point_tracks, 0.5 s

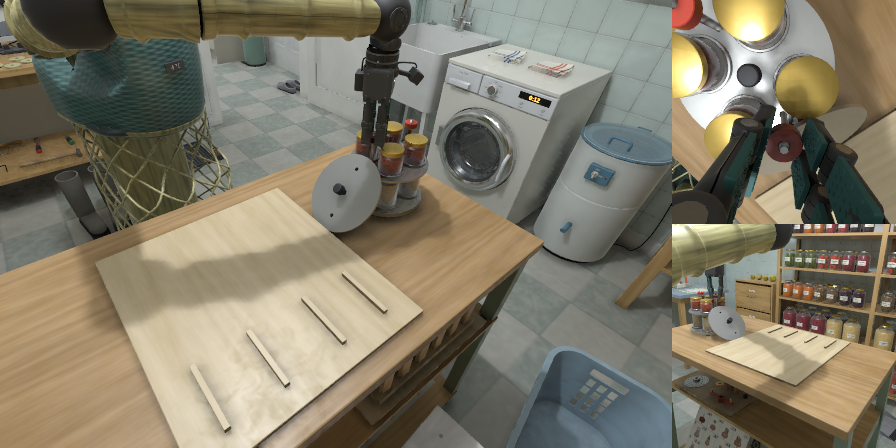R 85 -201 798, -3 76 65, -24 63 -74, 26. Base. Camera 565, 3 -76 -65
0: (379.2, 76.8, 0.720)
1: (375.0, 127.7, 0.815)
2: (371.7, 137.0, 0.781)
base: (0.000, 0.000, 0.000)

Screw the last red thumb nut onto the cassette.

0: (378.8, 76.8, 0.720)
1: (378.7, 129.4, 0.810)
2: (367.3, 135.3, 0.787)
